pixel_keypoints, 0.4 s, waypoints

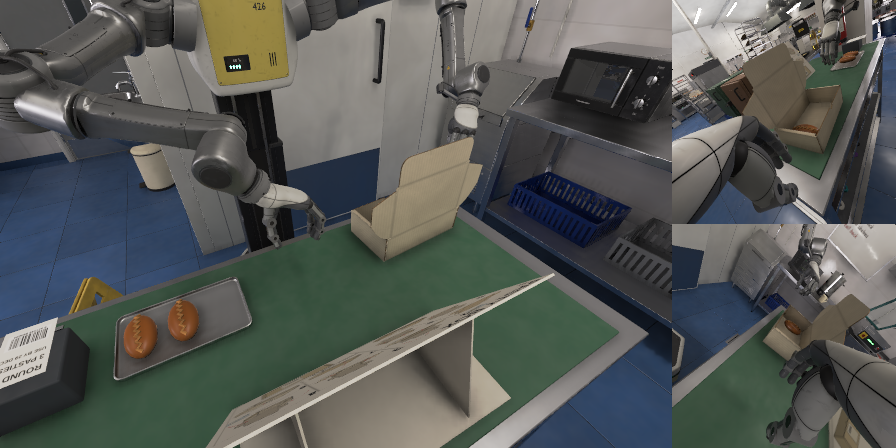R -91 26 671, 7 83 55, 87 -32 37, 64, tips 12 11 134, 25 91 135, 6 91 135, -11 91 132. L 343 -211 939, -17 81 56, 13 -55 83, 29, tips 15 -28 134, 25 -73 136, 6 -73 136, -11 -74 131. Base. Camera 1420, -2 -78 -62

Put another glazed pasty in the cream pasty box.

R374486412368571420413550422t500500500i500499500m500500500r500500500 L626337500609390504612401496t500500500i500500500m500501500r500500500 B500500500
